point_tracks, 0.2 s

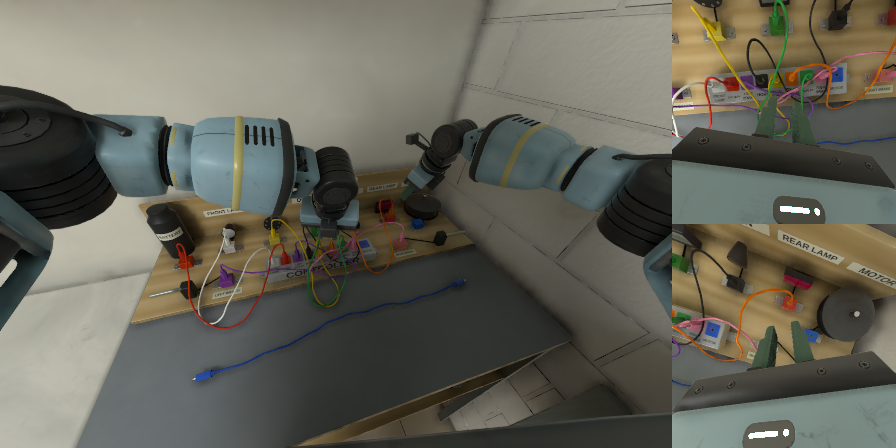R 211 -91 662, -21 44 87, 68 -58 45, 21. L -19 24 534, -7 46 88, 100 8 4, 21. Base. Head -4 40. Camera 522, 0 -77 -64
0: (429.7, 165.1, 0.557)
1: (402.6, 195.8, 0.653)
2: (410.0, 188.5, 0.671)
10: (329.2, 206.4, 0.428)
11: (335.4, 233.7, 0.535)
12: (318.3, 232.4, 0.534)
base: (0.000, 0.000, 0.000)
head: (-0.069, 0.697)

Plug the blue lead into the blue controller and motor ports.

0: (434.9, 166.2, 0.529)
1: (410.2, 201.4, 0.622)
2: (416.9, 191.8, 0.643)
10: (322.8, 209.7, 0.414)
11: (329.1, 243.0, 0.513)
12: (310.3, 239.3, 0.513)
head: (-0.071, 0.695)
